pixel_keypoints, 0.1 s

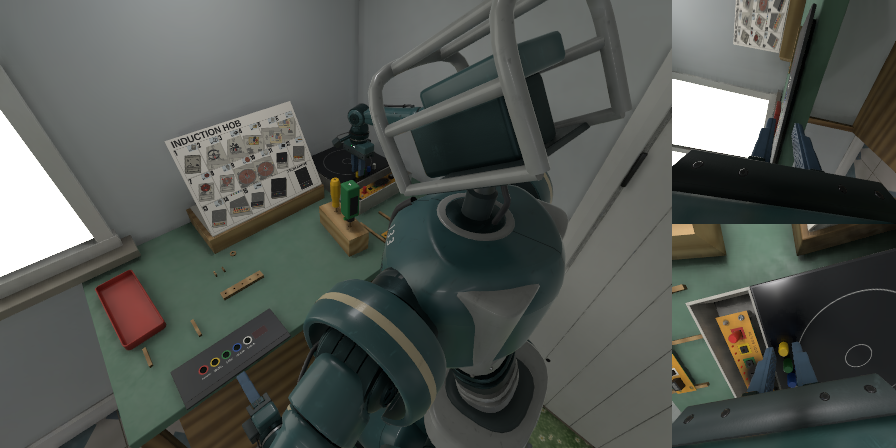R 80 -196 1197, 2 75 67, -63 -51 59, 24. L -202 351 726, -63 -51 59, 3 74 67, 24. Base. Camera 1488, -3 -74 -67

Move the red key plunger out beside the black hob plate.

R525376478528425480519418480 L436804500 B500500500
